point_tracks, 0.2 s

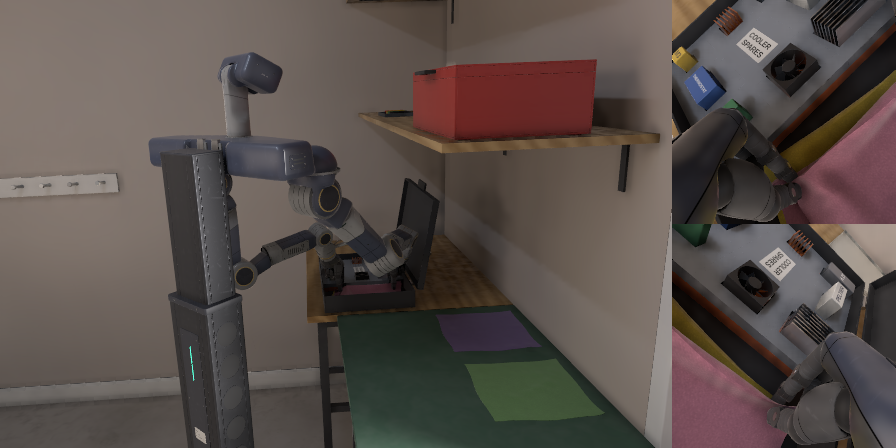R 204 219 1877, 4 97 24, -17 -23 96, 0, tips 14 37 125, 17 51 125, 6 44 68, -10 41 60, -22 40 55. L 17 228 1869, 15 99 5, -21 8 -97, 0, tips 15 -37 125, 17 -51 126, 6 -45 64, -10 -43 57, -22 -42 52. Base. Camera 721, -4 -97 -25
0: (391.1, 251.9, 1.848)
1: (392.2, 284.6, 1.868)
2: (390.7, 282.7, 1.887)
3: (0.014, 0.037, 0.125)
4: (0.017, 0.051, 0.125)
5: (0.006, 0.044, 0.068)
6: (-0.010, 0.041, 0.060)
7: (-0.022, 0.040, 0.055)
10: (334.7, 253.7, 1.862)
11: (339.3, 287.2, 1.859)
12: (340.4, 286.0, 1.878)
13: (0.015, -0.037, 0.125)
14: (0.017, -0.051, 0.126)
15: (0.006, -0.045, 0.064)
16: (-0.010, -0.043, 0.057)
17: (-0.022, -0.042, 0.052)
base: (0.000, 0.000, 0.000)

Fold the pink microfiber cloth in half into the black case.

0: (390.7, 250.9, 1.856)
1: (391.9, 283.5, 1.876)
2: (390.4, 281.6, 1.895)
3: (0.015, 0.045, 0.123)
4: (0.018, 0.043, 0.122)
7: (-0.021, 0.040, 0.054)
10: (334.1, 253.4, 1.863)
11: (339.3, 286.5, 1.866)
12: (340.3, 285.1, 1.885)
13: (0.016, -0.047, 0.122)
14: (0.018, -0.042, 0.123)
15: (0.006, -0.045, 0.065)
16: (-0.010, -0.042, 0.056)
17: (-0.021, -0.042, 0.051)
